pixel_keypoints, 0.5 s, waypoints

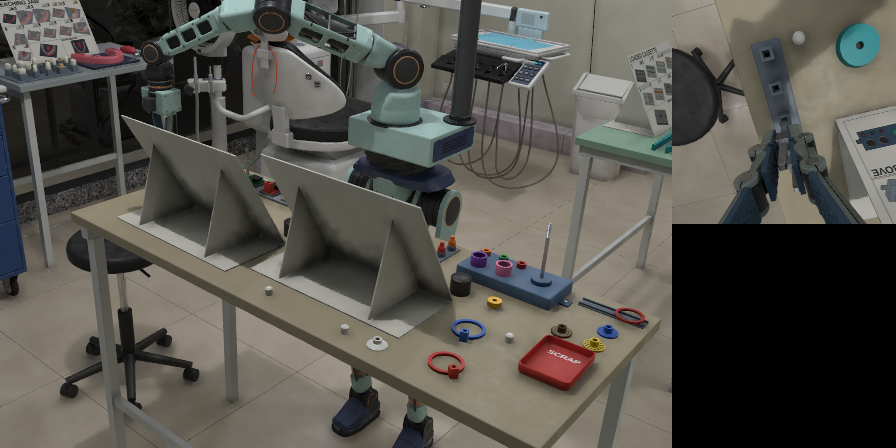R -471 -197 2114, -2 91 42, 76 29 -58, 12. Base. Camera 1676, 3 -91 -41

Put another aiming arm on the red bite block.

R352312488352374487356376490 B500500500
